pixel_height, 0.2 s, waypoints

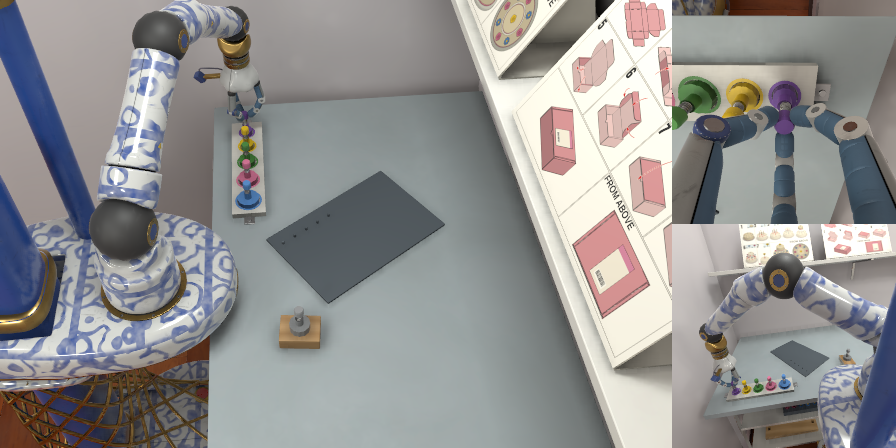R -225 1141 1337, 0 100 0, 41 0 91, 14, tips 0 -14 146, 12 7 147, -14 9 146. Base. Camera 1220, 0 76 65, 100 0 0

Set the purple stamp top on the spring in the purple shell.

R243113074500500500486t500507497i489495495m512495494 B500500500
